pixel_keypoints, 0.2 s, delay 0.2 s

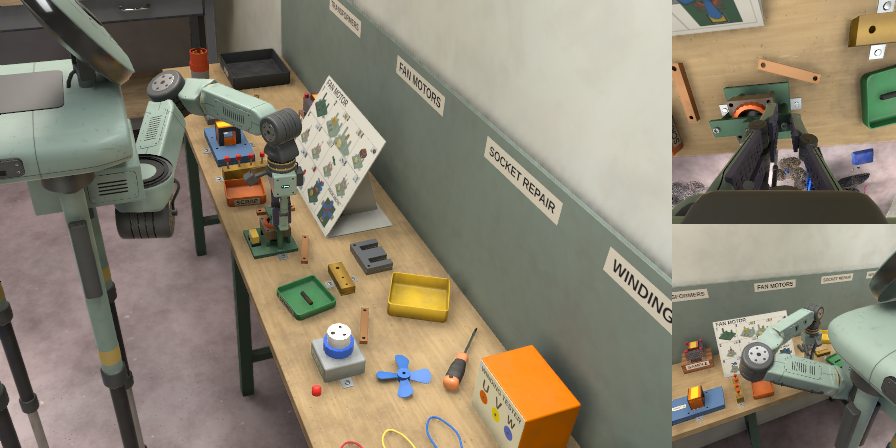R -125 -8 1637, -3 81 58, 25 57 -78, 14. Base. Camera 1037, 3 -81 -58

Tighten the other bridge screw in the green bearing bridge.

R444426502438489497452494507 B500500500
